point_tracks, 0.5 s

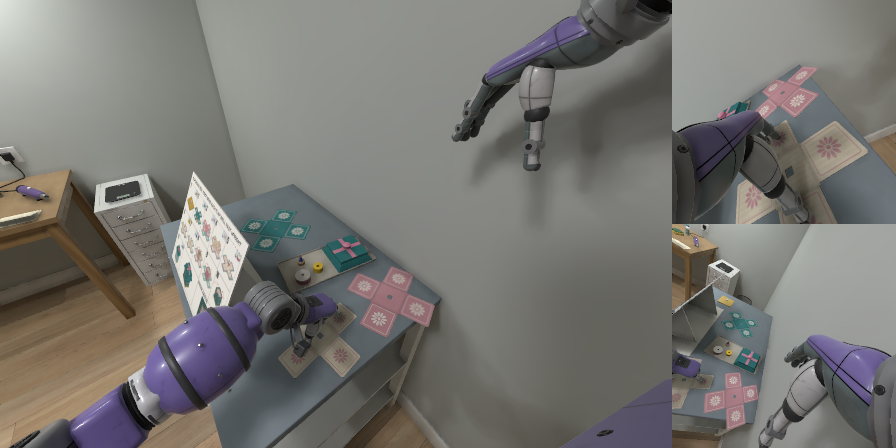R 214 -108 335, 0 80 60, -34 -56 76, 96, tips 15 -12 123, 21 106 124, 4 106 125, -13 107 122. L -31 260 592, 0 80 60, -70 43 -57, 72, tips 15 12 123, 15 -106 124, 6 -44 74, -10 -40 66. Base. Camera 575, 0 -80 -60
0: (533.3, 33.5, 0.263)
1: (530.7, 159.7, 0.291)
2: (460.3, 132.4, 0.378)
3: (0.015, -0.012, 0.123)
4: (0.021, 0.106, 0.124)
5: (0.004, 0.106, 0.125)
6: (-0.013, 0.107, 0.122)
10: (320.3, 300.1, 0.520)
11: (307.8, 343.7, 0.566)
12: (335.5, 317.7, 0.618)
13: (0.015, 0.012, 0.123)
14: (0.015, -0.106, 0.124)
15: (0.006, -0.044, 0.074)
16: (-0.010, -0.040, 0.066)
base: (0.000, 0.000, 0.000)

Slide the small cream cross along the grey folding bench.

0: (533.5, 33.5, 0.263)
1: (530.9, 159.8, 0.291)
2: (460.3, 132.5, 0.378)
10: (308.3, 312.8, 0.500)
11: (298.0, 358.5, 0.543)
12: (324.2, 327.5, 0.602)
14: (0.016, -0.106, 0.124)
